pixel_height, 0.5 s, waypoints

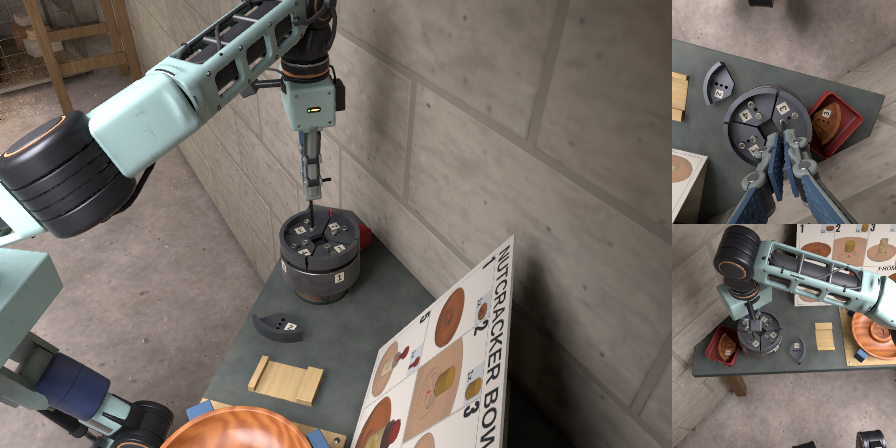R -45 486 702, 0 100 0, -23 0 97, 4. Base. Camera 674, -1 62 78, 100 1 0

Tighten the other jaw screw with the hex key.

R311186186500625500496 B500500500
